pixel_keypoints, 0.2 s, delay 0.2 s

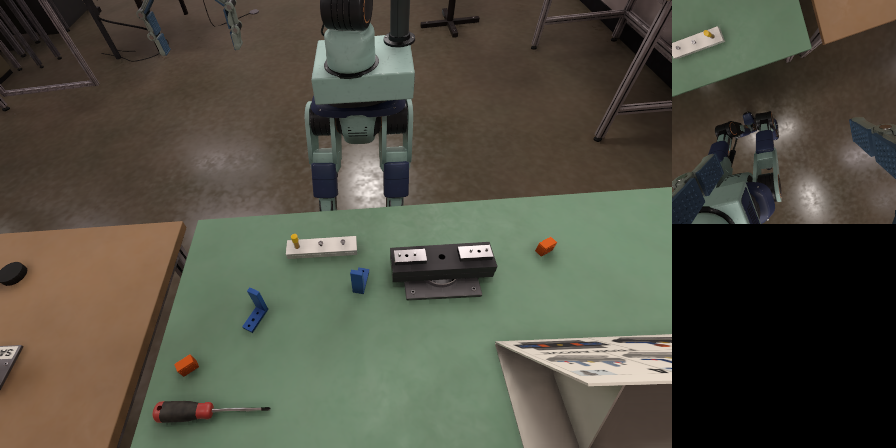R -265 -344 749, 10 63 77, -99 2 11, 138. Base. Camera 705, -10 -63 -77

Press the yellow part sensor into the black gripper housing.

R341144499404235500329245500 B582455524
